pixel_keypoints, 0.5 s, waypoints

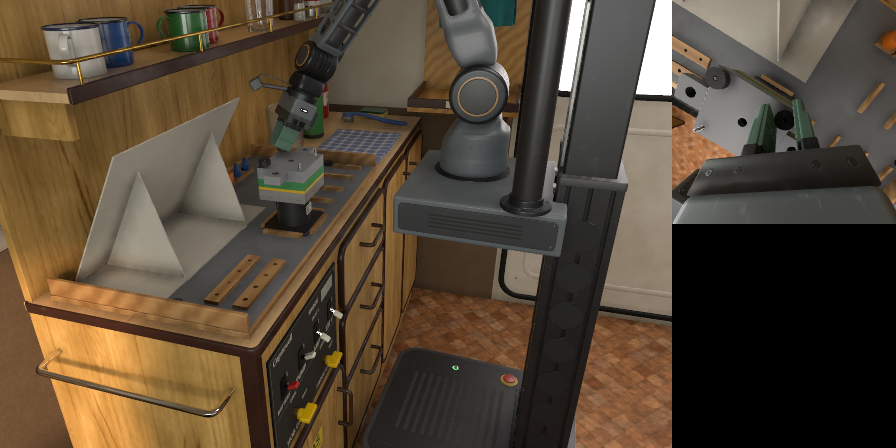R -121 -183 1200, -42 88 23, -37 -40 84, 24. Base. Camera 1341, -2 -90 -44

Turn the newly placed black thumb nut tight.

R467301500449382495442371505 B500500500
